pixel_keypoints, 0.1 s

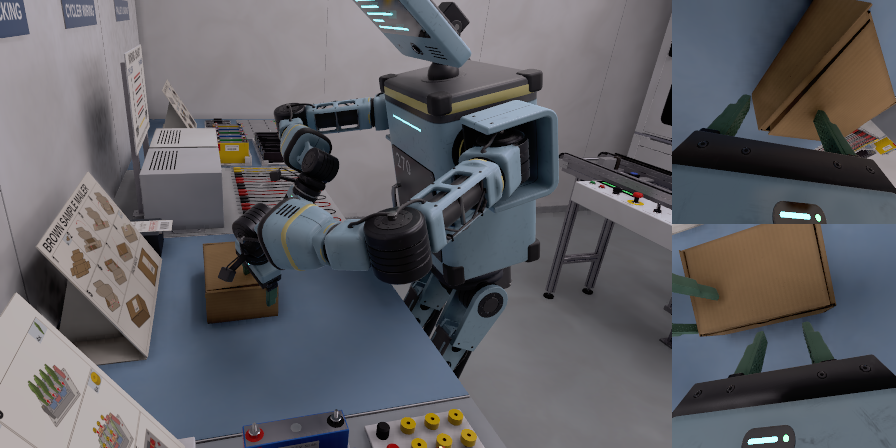R -142 30 1197, -50 83 24, -26 -40 88, 50. L -175 138 1066, -10 64 76, -60 -65 47, 89. Base. Camera 647, 5 -91 -40

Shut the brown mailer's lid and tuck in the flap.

R466445514446512514442495513 L422550505412573503436620506 B500500500
